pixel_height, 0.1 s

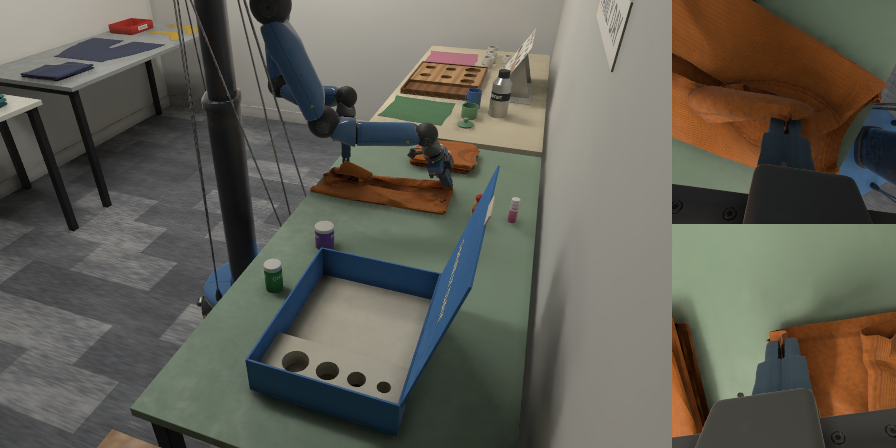R 371 831 1513, 44 87 22, -33 39 -86, 3. L 29 798 1605, -1 88 -47, -100 0 2, 2. Base. Camera 881, 0 55 83, 100 1 0

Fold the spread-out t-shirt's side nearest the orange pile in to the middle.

R446184039504500498498 L344167065504500500498
